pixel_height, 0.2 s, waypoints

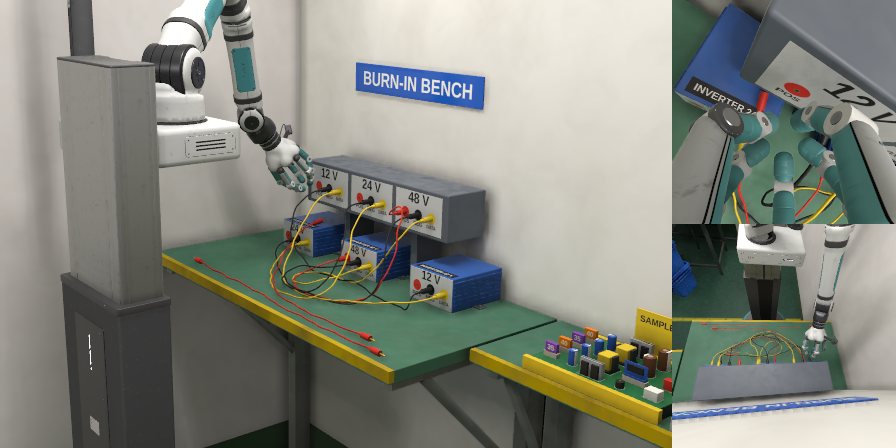R -86 533 2495, 54 77 34, 30 19 -93, 26, tips 0 -21 147, 22 -7 147, 12 17 147, -13 17 147, -20 -6 147. Base. Camera 752, 0 25 97, 100 -1 0

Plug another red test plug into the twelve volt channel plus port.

R298192187500500500499t500500500i498501499m500500500r500499500l501500500 B499500500
